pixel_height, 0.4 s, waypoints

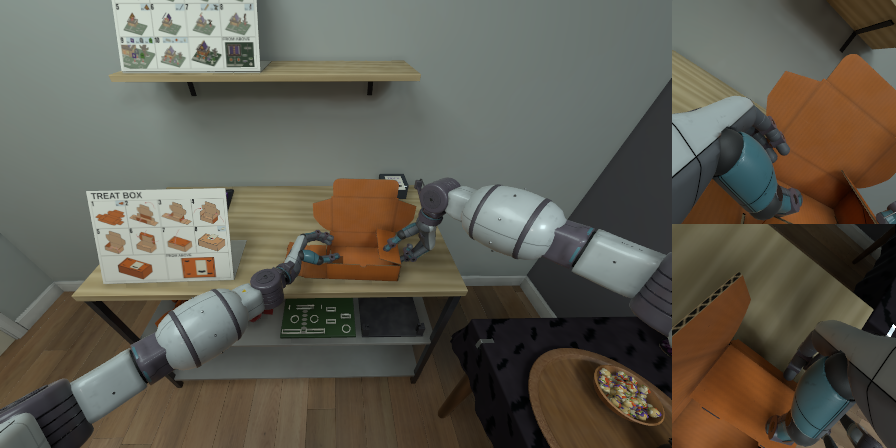R 197 625 593, -71 70 -3, 70 71 3, 35, tips 21 20 153, 21 97 155, 9 54 93. L -17 622 613, 89 30 34, 31 15 -94, 50, tips 22 -23 154, 30 -93 155, 6 -93 155. Base. Camera 707, 0 65 76, 100 0 0

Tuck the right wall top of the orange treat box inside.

R395252078500500496497t501503500i500496500m500500500 L330249075499500500507t493504500i500501500m498494501
